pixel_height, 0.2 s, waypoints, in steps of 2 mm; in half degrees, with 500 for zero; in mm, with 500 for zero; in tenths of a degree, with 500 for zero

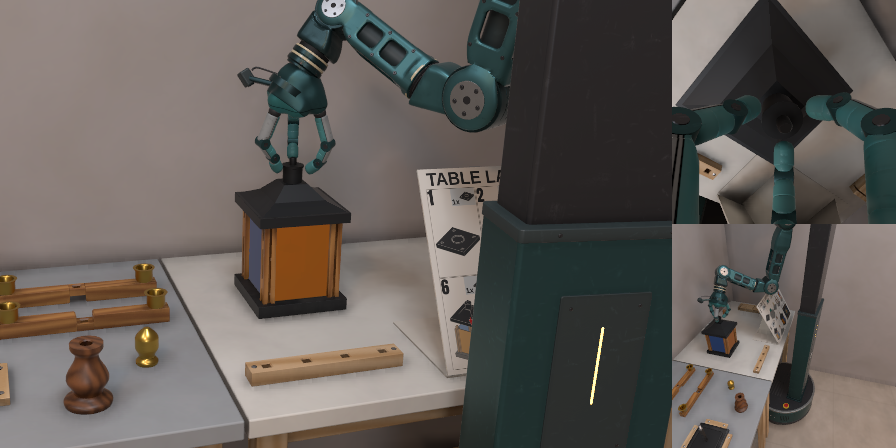R -50 350 1388, -3 97 23, 81 -11 57, 43, tips 0 -30 152, 25 15 152, -26 15 152. Base. Camera 1350, 2 31 95, 100 -5 0

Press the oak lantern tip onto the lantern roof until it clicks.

R298139516502500504500t500501500i501500500m500500500 B500500500
